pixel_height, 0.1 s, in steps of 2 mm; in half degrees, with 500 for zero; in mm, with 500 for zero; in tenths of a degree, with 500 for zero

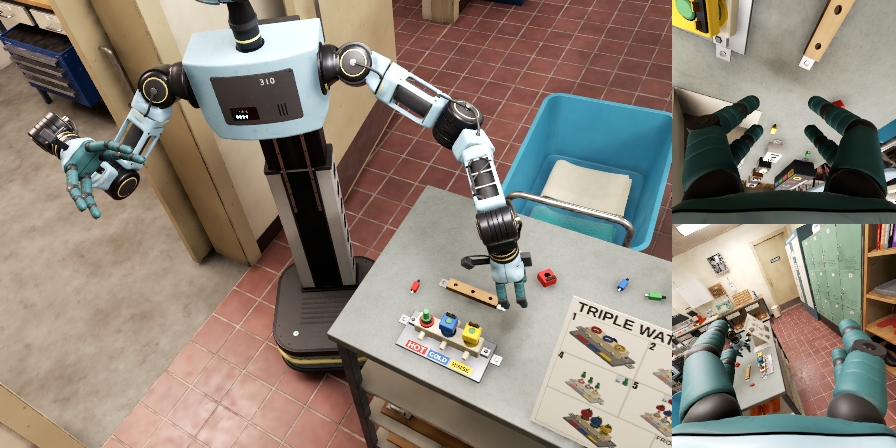R -528 671 753, 73 7 -68, -65 35 -67, 112, tips 19 -66 131, 19 66 131, -19 66 131, -19 -66 131. L 236 1070 700, 23 97 -5, 18 1 98, 50, tips 19 33 131, 19 -33 131, -19 -32 131, -19 33 131. Base. Camera 2080, -11 75 66, 99 15 0

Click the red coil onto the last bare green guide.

R109180704500500500500 L533271503501477492501t500500500i500500500m500500500r500500500 B500500500
